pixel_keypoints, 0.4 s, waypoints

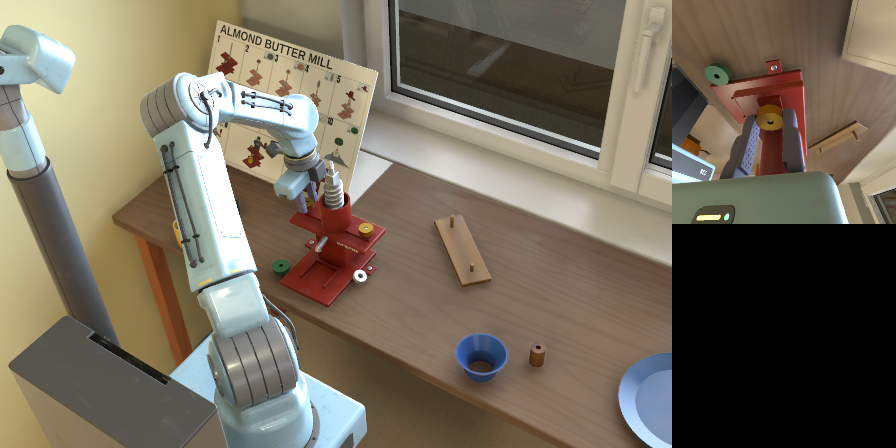R -51 -54 1773, 17 76 63, 53 -61 59, 27. Camera 1295, -7 -73 -68

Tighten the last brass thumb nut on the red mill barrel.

R471390498472465504482464488
